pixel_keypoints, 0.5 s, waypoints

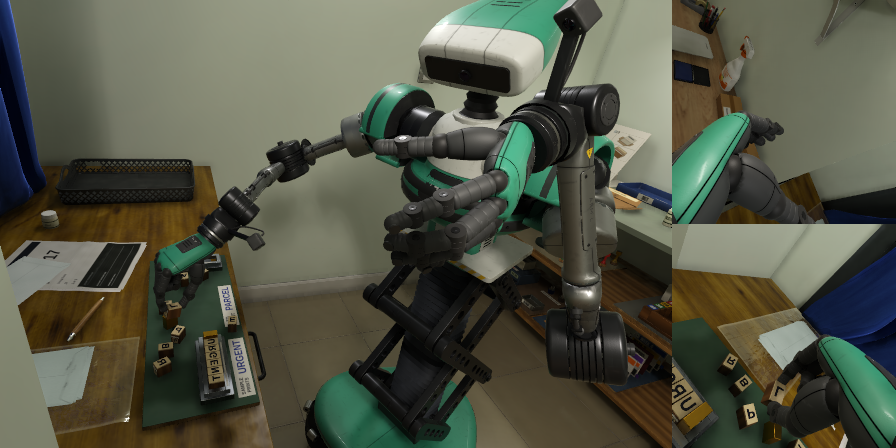R -308 151 769, -29 91 30, -68 2 -73, 11, tips 15 28 124, 16 64 125, 6 44 67, -9 40 59, -21 40 53. L 48 -35 345, -99 11 9, -1 -66 75, 96, tips 15 12 123, 21 -106 124, 4 -106 125, -13 -107 122, -28 -104 102. Base. Camera 1364, 12 -89 -45

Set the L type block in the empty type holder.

R346490623339562620334568628t501513496i501487496m500500496r499502497l500501498 L700411499548385499565506499 B500500500
